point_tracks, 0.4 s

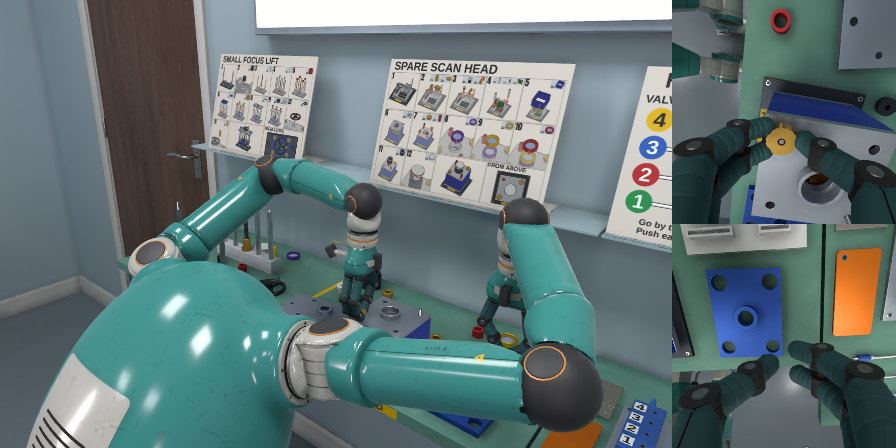R 293 214 865, 0 94 35, 76 23 -61, 7, tips 0 -13 146, 12 12 147, -12 12 147. L 51 177 1044, -1 94 34, 55 -28 79, 16, tips 0 17 145, 12 -16 146, -12 -16 146. Base. Camera 651, 0 -94 -34
0: (513.7, 284.9, 0.824)
1: (497.4, 344.3, 0.874)
2: (512.7, 350.3, 0.857)
3: (0.000, -0.013, 0.146)
4: (0.012, 0.012, 0.147)
5: (-0.012, 0.012, 0.147)
10: (361.1, 255.0, 1.003)
11: (364.0, 304.7, 1.058)
12: (355.2, 311.8, 1.029)
13: (0.000, 0.017, 0.145)
14: (0.012, -0.016, 0.146)
15: (-0.012, -0.016, 0.146)
base: (0.000, 0.000, 0.000)

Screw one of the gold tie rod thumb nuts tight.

0: (513.6, 284.8, 0.824)
1: (497.3, 344.3, 0.874)
2: (512.7, 350.2, 0.857)
4: (0.012, 0.011, 0.147)
10: (361.3, 255.2, 1.001)
11: (364.7, 308.2, 1.042)
12: (355.1, 308.6, 1.041)
13: (0.000, -0.005, 0.134)
14: (0.012, 0.001, 0.139)
15: (-0.012, 0.002, 0.138)
